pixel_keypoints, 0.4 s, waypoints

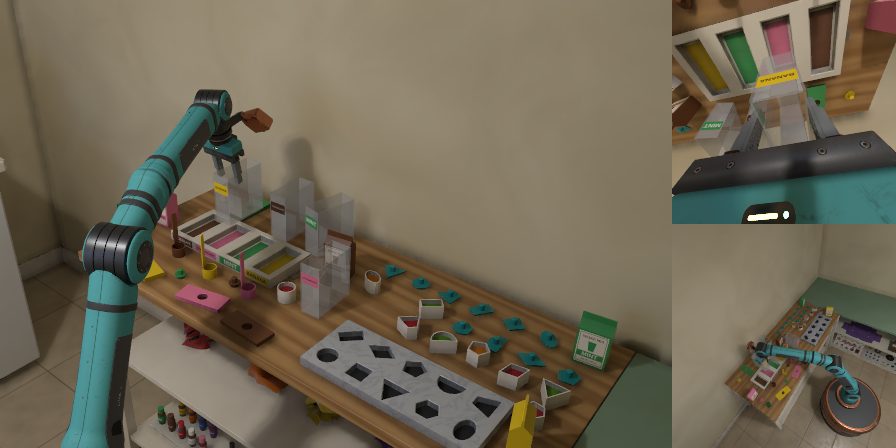R -298 -136 1994, 10 77 63, -79 -32 52, 58. Base. Camera 1103, 2 -87 -50

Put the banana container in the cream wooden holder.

R392391462410451464392441462 B500500500
